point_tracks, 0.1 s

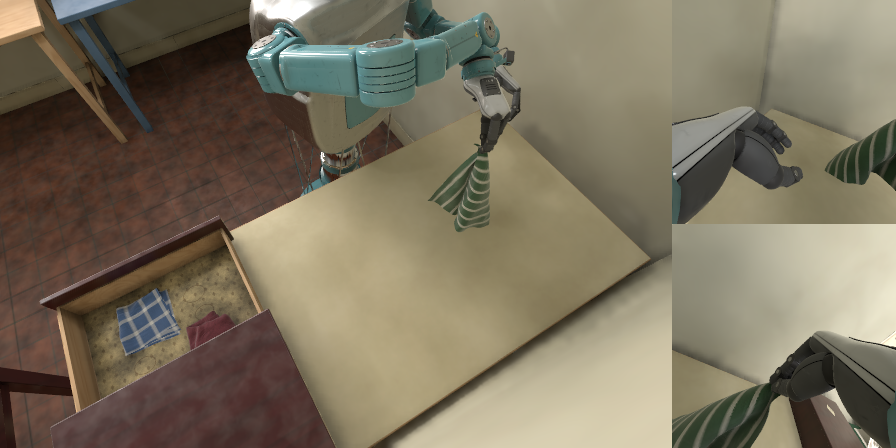R 321 -165 779, 9 79 60, 11 60 -80, 0, tips 14 39 124, 23 44 123, 4 51 125. L 449 -302 1034, -29 94 17, -92 -32 21, 32, tips 15 -23 125, 21 -70 126, 4 -70 125. Base. Camera 1005, -3 -46 -89
0: (496.9, 87.5, 0.707)
1: (484.6, 143.0, 0.787)
2: (488.7, 147.1, 0.771)
3: (0.014, 0.039, 0.124)
4: (0.023, 0.044, 0.123)
5: (0.004, 0.051, 0.125)
10: (510.8, 72.1, 1.014)
11: (485.5, 112.8, 1.039)
12: (504.4, 117.8, 1.028)
13: (0.015, -0.023, 0.125)
14: (0.021, -0.070, 0.126)
15: (0.004, -0.070, 0.125)
base: (0.000, 0.000, 0.000)

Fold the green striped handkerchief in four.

0: (497.0, 87.0, 0.707)
1: (484.7, 142.6, 0.787)
2: (488.8, 146.6, 0.771)
3: (0.016, 0.056, 0.118)
4: (0.020, 0.037, 0.121)
5: (0.004, 0.045, 0.122)
10: (510.8, 71.9, 1.014)
11: (485.5, 112.6, 1.039)
12: (504.5, 117.5, 1.029)
base: (-0.018, -0.016, -0.113)
